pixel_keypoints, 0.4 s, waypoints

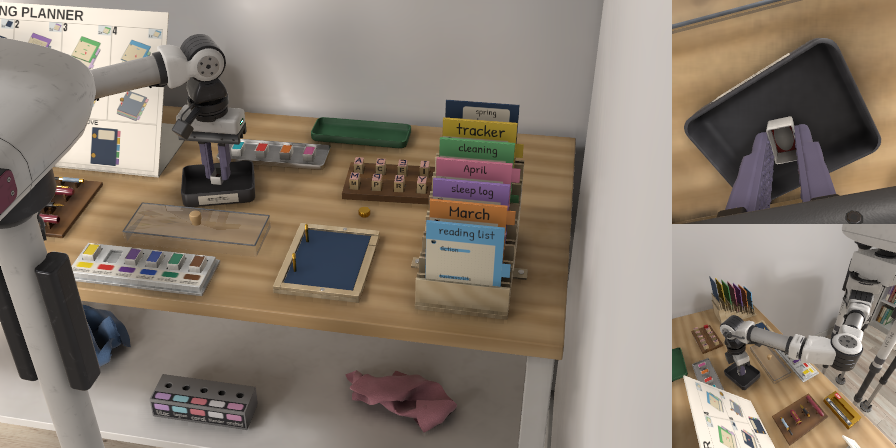R -213 -95 1750, 4 81 58, -98 -9 20, 19. Base. Camera 973, -4 -81 -58

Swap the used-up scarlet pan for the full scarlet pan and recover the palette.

R375347506397434505369431506 B500500500
